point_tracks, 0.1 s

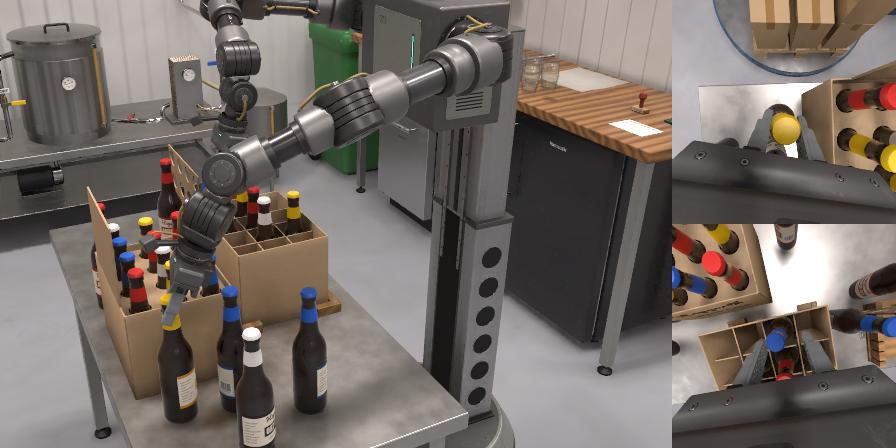R -270 -106 1777, -23 92 33, -45 -40 80, 50. L -305 161 1368, -41 85 32, -21 -43 88, 31. Base. Camera 988, 0 -90 -44
0: (230.1, 129.3, 1.738)
1: (225.8, 183.2, 1.749)
2: (215.9, 172.8, 1.805)
10: (190.2, 256.3, 1.330)
11: (167.0, 304.2, 1.391)
12: (167.4, 319.3, 1.346)
base: (0.000, 0.000, 0.000)

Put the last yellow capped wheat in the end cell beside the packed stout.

0: (221.8, 120.4, 1.770)
1: (221.2, 173.5, 1.785)
2: (211.7, 163.8, 1.841)
10: (187.6, 230.3, 1.308)
11: (163.9, 284.4, 1.355)
12: (164.0, 290.2, 1.337)
